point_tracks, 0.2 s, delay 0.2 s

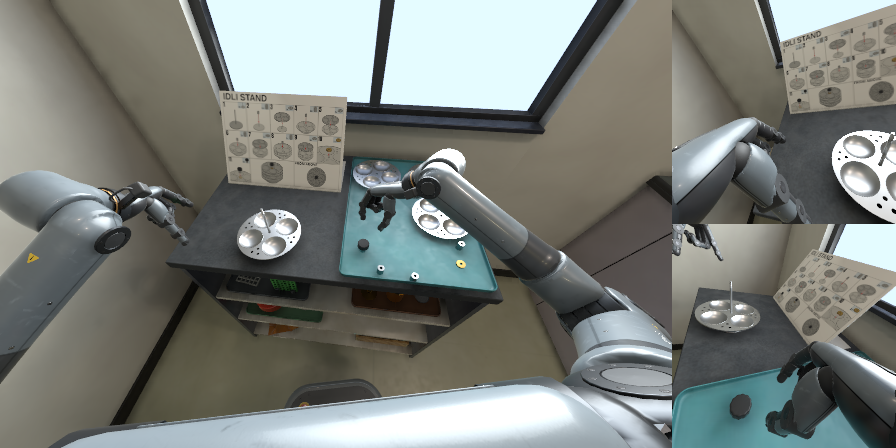R 101 -12 618, -21 79 57, -65 -55 52, 26, tips 17 15 124, 26 72 125, 6 44 75, -13 40 67. L -355 -7 521, 29 52 80, 40 70 -60, 70, tips 17 13 122, 29 -104 124, 6 -43 75, -13 -40 66. Base. Head -5 50. Camera 545, 0 -64 -77
0: (386.7, 179.2, 0.549)
1: (378.0, 223.2, 0.606)
2: (365.6, 214.1, 0.630)
3: (0.017, 0.015, 0.124)
4: (0.026, 0.072, 0.125)
5: (0.006, 0.044, 0.075)
6: (-0.013, 0.040, 0.067)
10: (129.6, 186.2, 0.425)
11: (182.1, 234.0, 0.494)
12: (182.5, 207.4, 0.548)
13: (0.017, 0.013, 0.122)
14: (0.029, -0.104, 0.124)
15: (0.006, -0.043, 0.075)
16: (-0.013, -0.040, 0.066)
base: (0.000, 0.000, 0.000)
head: (-0.091, 0.872)

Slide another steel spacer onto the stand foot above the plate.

0: (424.8, 182.1, 0.553)
1: (415.9, 225.7, 0.608)
2: (402.9, 220.2, 0.623)
3: (0.017, 0.020, 0.124)
4: (0.026, 0.069, 0.125)
5: (0.006, 0.044, 0.076)
6: (-0.013, 0.041, 0.067)
10: (129.8, 186.4, 0.425)
11: (182.2, 234.3, 0.495)
12: (182.5, 207.6, 0.548)
14: (0.029, -0.106, 0.124)
